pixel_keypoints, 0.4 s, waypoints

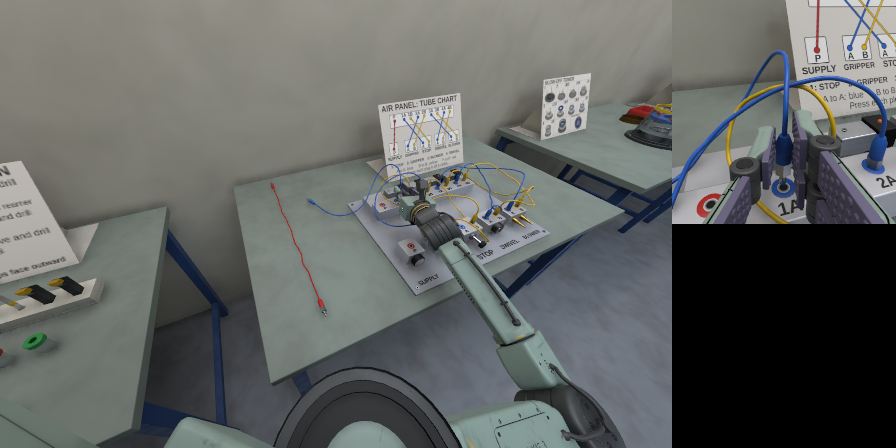R 215 -112 742, -14 -54 83, 99 -9 11, 12. Base. Camera 1353, 0 -72 -69

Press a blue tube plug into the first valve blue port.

R578478511560453511566452509 B500500500
